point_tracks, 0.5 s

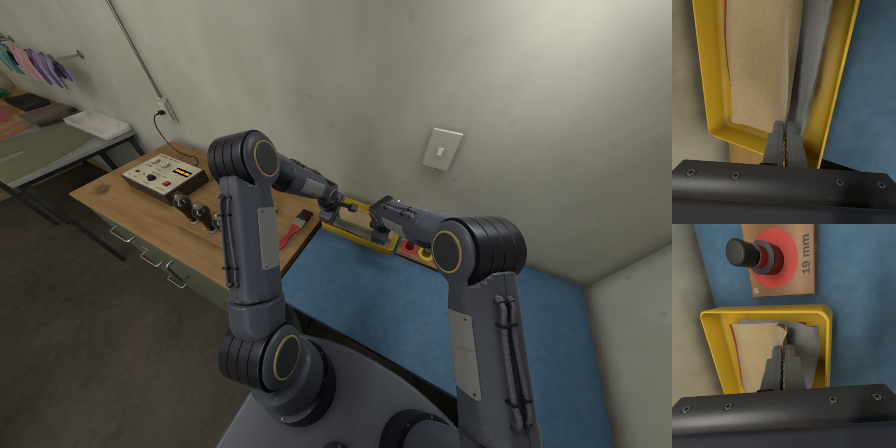R 175 41 824, 18 34 92, -43 87 -24, 2. L 3 -26 882, 18 34 92, -43 87 -24, 2. Base. Camera 1539, 0 -65 -76
0: (383.1, 223.0, 0.713)
1: (383.7, 231.6, 0.826)
2: (381.4, 236.9, 0.821)
10: (329.5, 203.4, 0.771)
11: (334.5, 218.7, 0.879)
12: (336.9, 213.9, 0.885)
base: (0.000, 0.000, 0.000)

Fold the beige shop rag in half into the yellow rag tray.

0: (381.5, 226.9, 0.718)
1: (382.1, 235.6, 0.831)
2: (380.1, 240.3, 0.826)
10: (328.5, 206.7, 0.776)
11: (333.6, 221.7, 0.884)
12: (335.8, 217.4, 0.889)
